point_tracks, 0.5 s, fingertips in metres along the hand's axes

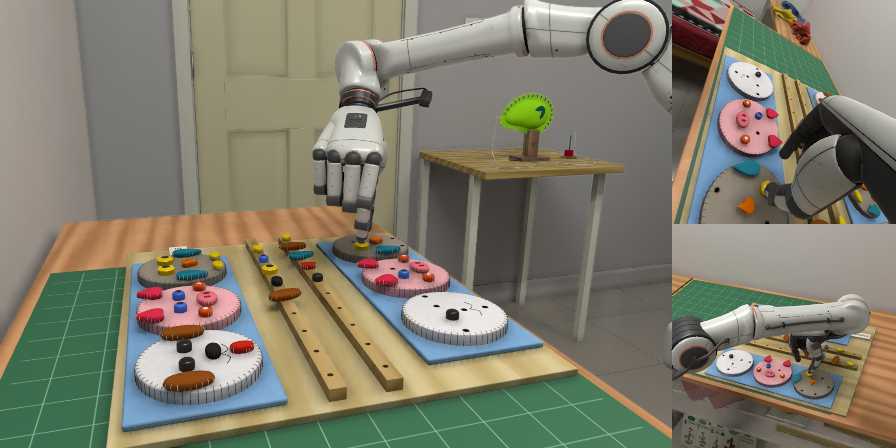R 45 2 919, -2 98 20, -14 19 -97, 23, tips 21 35 177, 21 98 178, 9 61 105, -14 57 94, -30 55 85. Base. Camera 321, 1 -96 -26
0: (364.7, 149.3, 0.895)
1: (364.0, 221.8, 0.940)
2: (361.5, 227.0, 0.898)
3 thumb: (0.021, 0.035, 0.177)
4 index: (0.021, 0.098, 0.178)
5 middle: (0.009, 0.061, 0.105)
6 ring: (-0.014, 0.057, 0.094)
7 little: (-0.030, 0.055, 0.085)
base: (0.000, 0.000, 0.000)

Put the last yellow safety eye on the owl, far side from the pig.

0: (369.5, 148.7, 0.878)
1: (371.2, 222.6, 0.922)
2: (359.1, 227.2, 0.885)
4 index: (0.021, 0.097, 0.178)
5 middle: (0.009, 0.062, 0.105)
7 little: (-0.030, 0.055, 0.084)
